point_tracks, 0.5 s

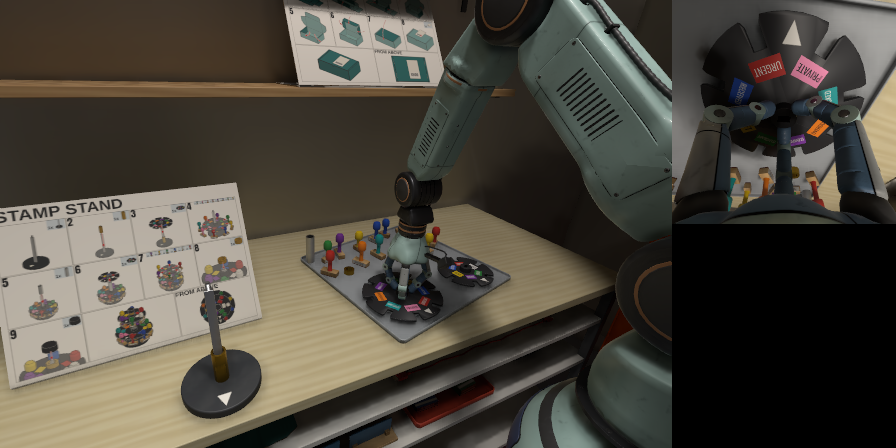R 159 156 795, -4 91 41, -98 5 -21, 24, tips 0 -19 143, 17 8 143, -19 11 143. Base. Camera 493, 3 -91 -41
0: (408.6, 243.9, 0.746)
1: (410.9, 288.1, 0.800)
2: (393.3, 289.8, 0.790)
3: (0.000, -0.019, 0.143)
4: (0.017, 0.008, 0.143)
5: (-0.019, 0.011, 0.143)
base: (0.000, 0.000, 0.000)

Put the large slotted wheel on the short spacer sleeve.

0: (408.2, 240.8, 0.739)
1: (407.5, 286.0, 0.791)
2: (395.8, 287.2, 0.785)
3: (0.000, -0.010, 0.140)
4: (0.001, 0.002, 0.136)
5: (-0.001, 0.001, 0.136)
